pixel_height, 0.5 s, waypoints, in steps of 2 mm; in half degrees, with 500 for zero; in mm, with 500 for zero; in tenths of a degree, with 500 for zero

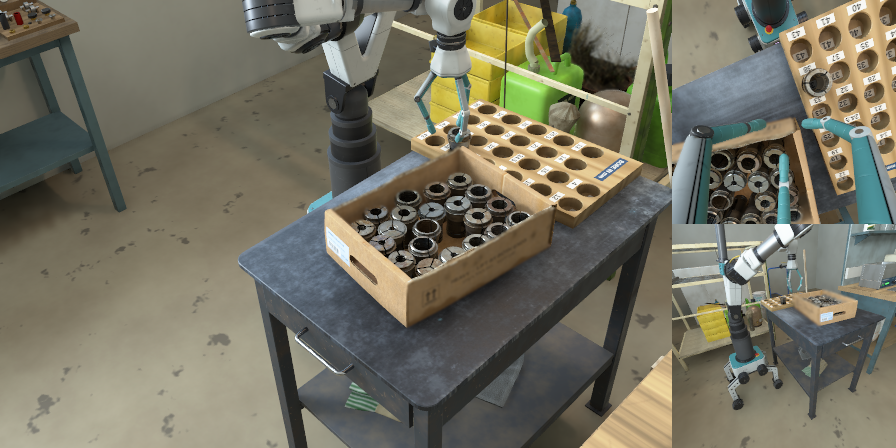R 192 832 1359, 1 100 -1, 99 -1 -17, 62, tips 0 -37 199, 33 19 199, -32 19 199. Base. Camera 1771, -5 62 78, 100 8 0

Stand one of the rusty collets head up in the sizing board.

R443144469501571500501t500500500i500500500m501500500 B500500500
